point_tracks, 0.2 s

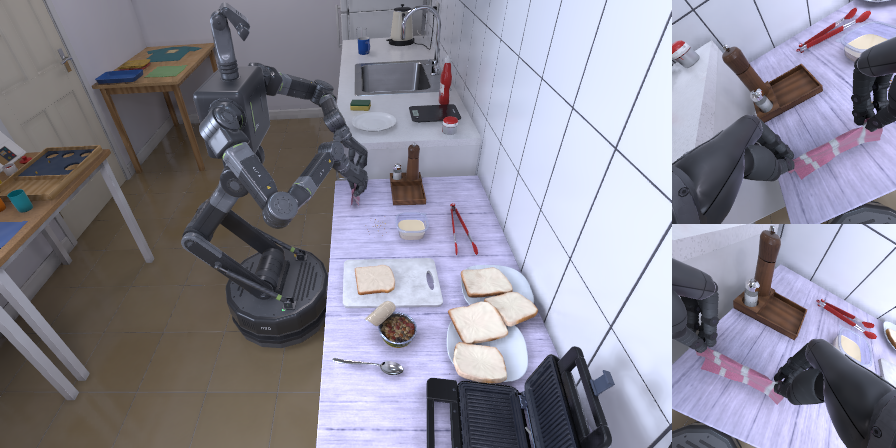R 76 -137 1560, -6 61 79, 100 8 1, 0, tips 15 40 125, 22 53 127, 4 51 125, -12 47 122, -28 49 110. L 85 -224 1666, -7 89 46, -100 -7 -2, 0, tips 15 -39 126, 21 -52 126, 4 -51 125, -12 -47 122, -27 -49 109. Base. Camera 953, -7 -78 -62
0: (357.6, 165.5, 1.465)
1: (351.8, 187.6, 1.560)
2: (357.0, 188.1, 1.560)
3: (0.015, 0.040, 0.125)
4: (0.022, 0.053, 0.127)
5: (0.004, 0.051, 0.125)
6: (-0.012, 0.047, 0.122)
7: (-0.028, 0.049, 0.110)
10: (358.1, 141.1, 1.611)
11: (352.9, 169.1, 1.666)
12: (357.7, 169.5, 1.667)
13: (0.015, -0.039, 0.126)
14: (0.021, -0.052, 0.126)
15: (0.004, -0.051, 0.125)
16: (-0.012, -0.047, 0.122)
17: (-0.027, -0.049, 0.109)
base: (0.000, 0.000, 0.000)

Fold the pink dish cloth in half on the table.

0: (350.7, 166.3, 1.464)
1: (340.8, 187.4, 1.556)
2: (345.8, 188.4, 1.558)
3: (0.017, 0.058, 0.119)
4: (0.020, 0.041, 0.122)
5: (0.004, 0.047, 0.123)
10: (351.6, 141.4, 1.608)
11: (342.6, 168.6, 1.661)
12: (347.3, 169.6, 1.663)
13: (0.016, -0.056, 0.120)
14: (0.020, -0.042, 0.122)
15: (0.005, -0.048, 0.124)
16: (-0.012, -0.048, 0.122)
17: (-0.027, -0.050, 0.109)
